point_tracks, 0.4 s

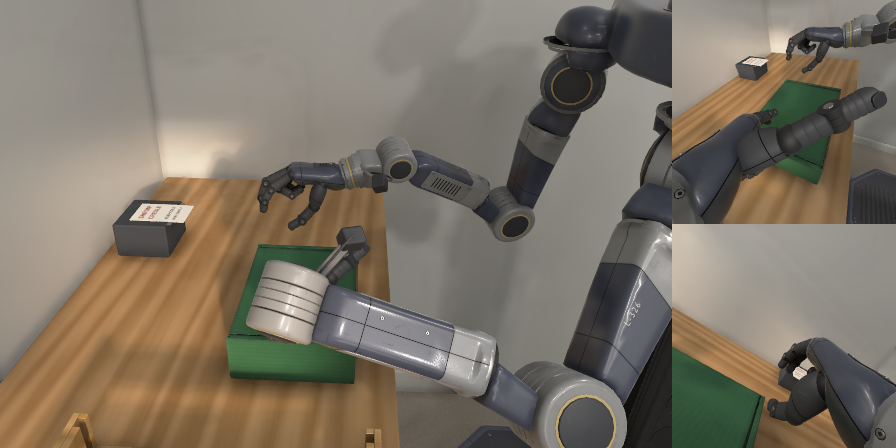R -104 -18 985, -61 76 25, -79 -54 -29, 47, tips 15 16 124, 24 78 125, 6 79 125, -10 40 65, -21 39 59. L -29 145 740, 39 59 71, 64 38 -67, 96, tips 123 -11 37, 30 -133 108, 4 -135 117, -9 -33 67, -19 -34 62. Base. Camera 608, 2 -88 -48
0: (317.7, 162.2, 0.955)
1: (293.6, 223.1, 0.994)
2: (263.6, 203.1, 0.975)
3: (0.015, 0.016, 0.124)
4: (0.024, 0.078, 0.125)
5: (0.006, 0.079, 0.125)
6: (-0.010, 0.040, 0.065)
7: (-0.021, 0.039, 0.059)
10: (273.7, 282.9, 0.656)
11: (341.6, 349.7, 0.702)
12: (290.0, 307.1, 0.779)
13: (0.123, -0.011, 0.037)
14: (0.030, -0.133, 0.108)
15: (0.004, -0.135, 0.117)
16: (-0.009, -0.033, 0.067)
17: (-0.019, -0.034, 0.062)
base: (0.000, 0.000, 0.000)

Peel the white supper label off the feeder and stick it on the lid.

0: (273.1, 165.7, 0.976)
1: (248.2, 219.4, 1.032)
2: (218.6, 196.4, 1.010)
3: (0.015, 0.014, 0.124)
4: (0.023, 0.080, 0.126)
5: (0.006, 0.081, 0.125)
6: (-0.011, 0.040, 0.066)
7: (-0.021, 0.039, 0.060)
10: (268.8, 282.9, 0.653)
11: (337.2, 350.7, 0.698)
12: (287.6, 306.7, 0.777)
13: (0.124, -0.011, 0.037)
14: (0.030, -0.135, 0.106)
15: (0.004, -0.134, 0.117)
17: (-0.019, -0.033, 0.062)
